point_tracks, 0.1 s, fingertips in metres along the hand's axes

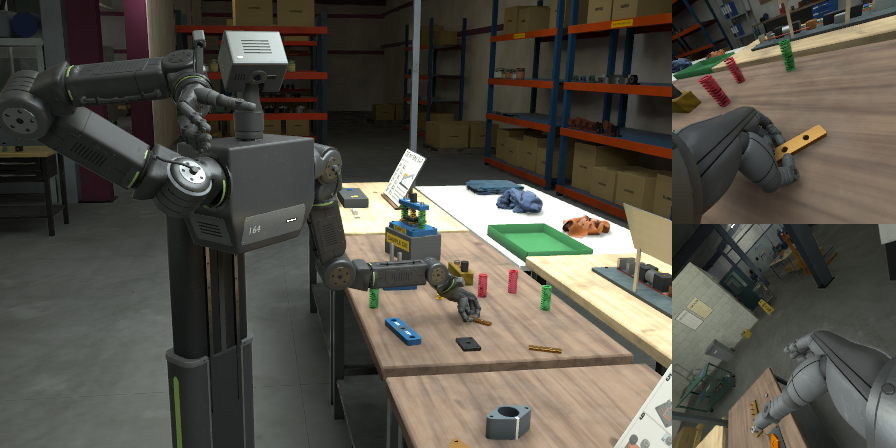R -158 -154 964, 84 34 -42, -54 47 -70, 81, tips 13 -10 103, 18 89 104, 3 90 105, -11 90 102, -24 88 86. L 399 284 1917, 27 96 -5, -70 16 -69, 6, tips 15 -26 90, 15 -51 91, 5 -37 59, -9 -34 53, -18 -33 48. Base. Camera 714, 0 -97 -23
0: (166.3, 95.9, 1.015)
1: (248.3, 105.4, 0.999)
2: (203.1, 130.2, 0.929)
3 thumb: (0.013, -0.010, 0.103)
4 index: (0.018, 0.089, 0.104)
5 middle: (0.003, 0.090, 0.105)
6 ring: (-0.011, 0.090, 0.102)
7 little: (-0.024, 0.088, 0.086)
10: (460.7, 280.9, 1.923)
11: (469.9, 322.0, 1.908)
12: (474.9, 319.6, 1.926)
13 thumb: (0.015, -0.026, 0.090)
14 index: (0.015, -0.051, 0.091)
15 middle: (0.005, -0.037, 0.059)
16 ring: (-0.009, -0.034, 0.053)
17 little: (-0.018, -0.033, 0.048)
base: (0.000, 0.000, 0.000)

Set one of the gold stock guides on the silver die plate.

0: (166.4, 95.9, 1.015)
1: (248.4, 105.4, 0.999)
2: (203.2, 130.2, 0.929)
10: (460.4, 279.2, 1.923)
11: (470.1, 320.0, 1.910)
12: (474.0, 318.2, 1.924)
13 thumb: (0.016, -0.041, 0.082)
14 index: (0.018, -0.036, 0.082)
15 middle: (0.005, -0.037, 0.056)
16 ring: (-0.009, -0.034, 0.051)
17 little: (-0.017, -0.034, 0.047)
